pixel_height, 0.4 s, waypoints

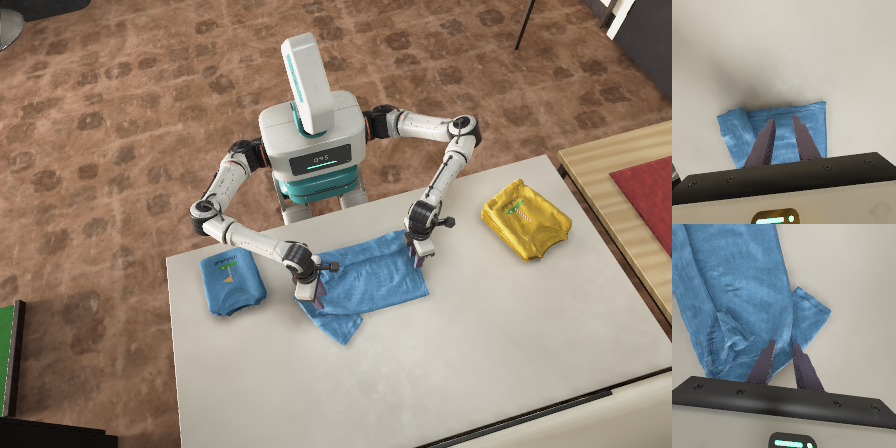R -135 1261 439, 14 99 -10, -15 -8 -98, 32. L 168 1268 571, 2 100 -6, 27 -6 -96, 32. Base. Camera 1344, -6 87 49, 100 7 0

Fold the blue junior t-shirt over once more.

R337334050505525490500 L423285047507500502500 B500500500
